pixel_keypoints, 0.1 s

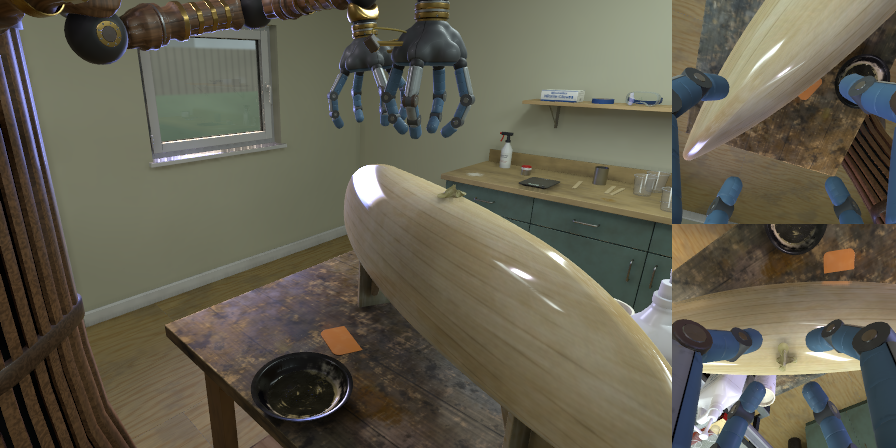R 166 -184 826, 0 94 34, 51 -29 81, 65, tips 0 -43 179, 42 0 179, 0 42 179, -42 0 179. L 86 -261 1072, 10 95 31, 30 27 -92, 145, tips 0 82 179, 82 0 179, 0 -83 179, -82 0 179. Camera 712, 0 -94 -34

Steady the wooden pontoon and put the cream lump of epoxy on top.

done
